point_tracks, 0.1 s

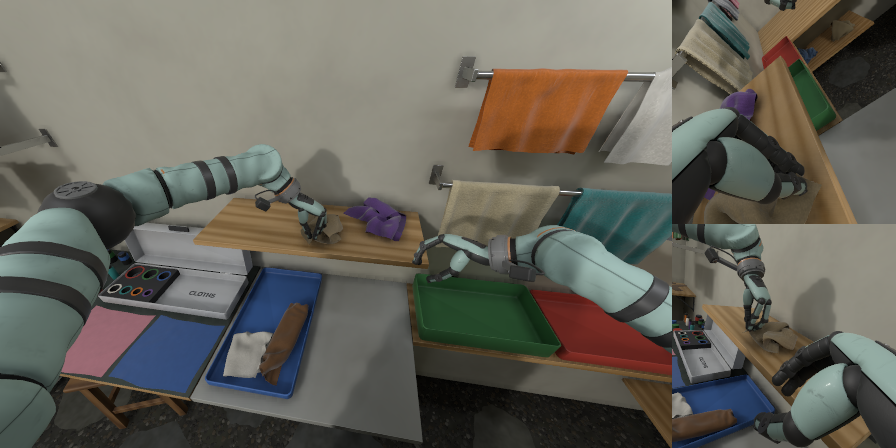R 175 88 475, -63 66 42, -42 -73 53, 28, tips 13 19 104, 18 60 105, 4 59 105. L -57 27 613, 0 84 54, -100 4 -6, 0, tips 12 -31 105, 18 -42 106, 3 -42 106. Base. Head 9 36. Camera 769, 0 -81 -59
0: (477.2, 227.9, 0.426)
1: (431.7, 278.1, 0.463)
2: (416.7, 257.9, 0.488)
3: (0.013, 0.019, 0.104)
4: (0.018, 0.060, 0.105)
5: (0.004, 0.059, 0.105)
10: (310.1, 190.4, 0.548)
11: (308.6, 233.9, 0.613)
12: (316.6, 233.6, 0.614)
13: (0.012, -0.031, 0.105)
14: (0.018, -0.042, 0.106)
15: (0.003, -0.042, 0.106)
base: (0.000, 0.000, 0.000)
head: (0.149, 0.621)

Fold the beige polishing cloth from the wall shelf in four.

0: (482.2, 240.4, 0.429)
1: (432.4, 287.6, 0.458)
2: (418.3, 266.3, 0.483)
5: (0.004, 0.060, 0.105)
10: (309.7, 186.9, 0.543)
11: (308.1, 231.6, 0.606)
12: (316.1, 231.3, 0.607)
13: (0.016, -0.064, 0.089)
14: (0.015, -0.021, 0.094)
15: (0.004, -0.030, 0.099)
head: (0.149, 0.622)
